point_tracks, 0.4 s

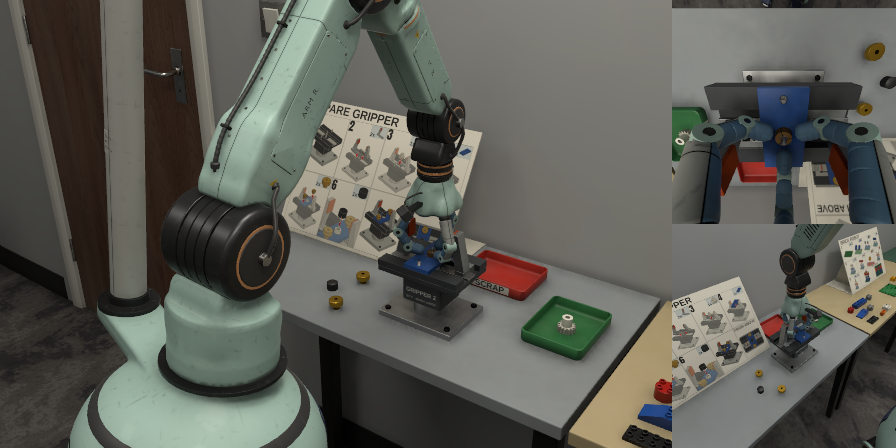R 170 53 1368, 3 89 45, -36 -41 84, 28, tips 0 -22 133, 19 11 133, -19 11 133. Base. Camera 1562, -3 -90 -44
0: (433.2, 190.9, 1.314)
1: (438.1, 259.0, 1.348)
2: (425.3, 246.9, 1.388)
3: (0.000, -0.022, 0.133)
4: (0.019, 0.011, 0.133)
5: (-0.019, 0.011, 0.133)
base: (0.000, 0.000, 0.000)

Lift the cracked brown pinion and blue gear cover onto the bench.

0: (433.0, 192.6, 1.315)
1: (437.3, 259.8, 1.351)
2: (426.1, 249.3, 1.387)
3: (0.000, -0.018, 0.133)
4: (0.014, 0.008, 0.133)
5: (-0.015, 0.009, 0.133)
